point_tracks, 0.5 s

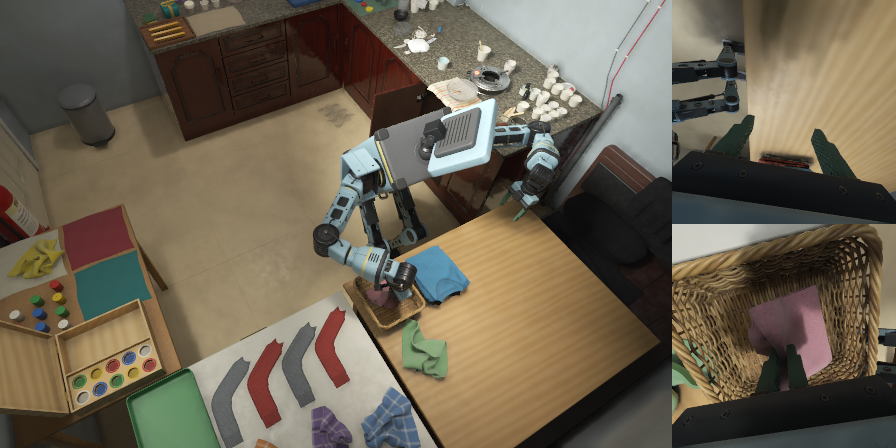R 218 270 1669, -9 45 89, -46 -81 36, 11. L 729 -56 1820, -33 65 69, 45 75 -49, 79. Base. Camera 2361, 3 -56 -83
0: (398.4, 282.8, 1.563)
1: (393.6, 296.4, 1.664)
2: (389.5, 289.5, 1.675)
10: (526.1, 189.6, 1.738)
11: (515.9, 218.4, 1.796)
12: (500.7, 201.2, 1.845)
base: (0.000, 0.000, 0.000)

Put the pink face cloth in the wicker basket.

0: (403.8, 292.5, 1.554)
1: (397.6, 303.7, 1.659)
2: (394.2, 297.7, 1.667)
